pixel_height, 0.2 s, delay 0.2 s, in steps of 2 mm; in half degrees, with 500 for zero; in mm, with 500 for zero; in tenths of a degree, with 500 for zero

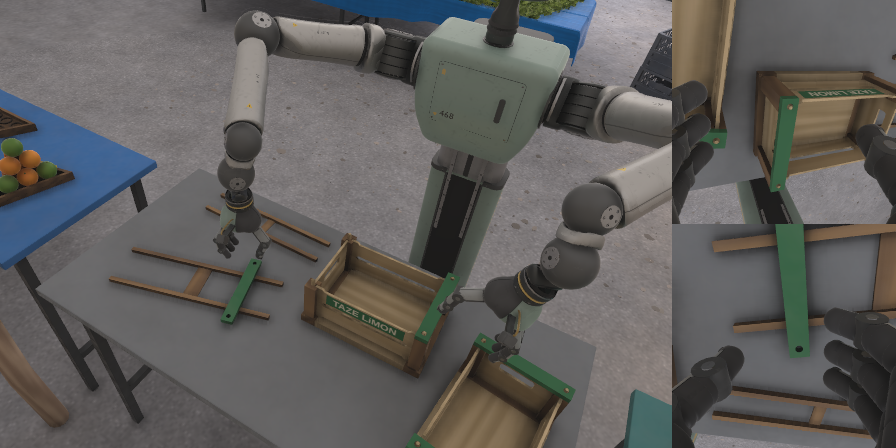R -168 864 799, 1 100 1, -96 0 27, 54, tips 0 -37 145, 23 34 146, 0 35 146, -23 35 146. L 285 711 494, -32 93 16, -83 -36 43, 99, tips 0 59 145, 23 -57 147, 0 -57 147, -23 -57 147. Base. Camera 1827, 4 69 72, 100 -6 0

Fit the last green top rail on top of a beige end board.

R240264451500497501501t500499500i500500500m500500500r500500500 L472326557500500500501t500500500i500500500m500500500r500500500 B500500500
